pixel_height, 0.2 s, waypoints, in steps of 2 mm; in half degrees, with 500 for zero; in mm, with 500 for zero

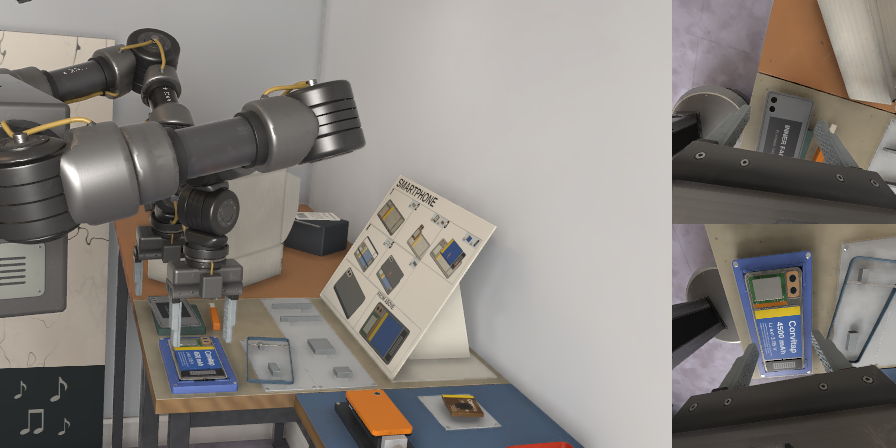R -167 510 1281, 1 100 0, 91 -1 41, 74. L -275 521 1542, -5 97 24, 94 -3 35, 89. Camera 1366, 2 23 97, 100 -9 0

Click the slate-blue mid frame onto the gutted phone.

R209332430499463499513 L165285423
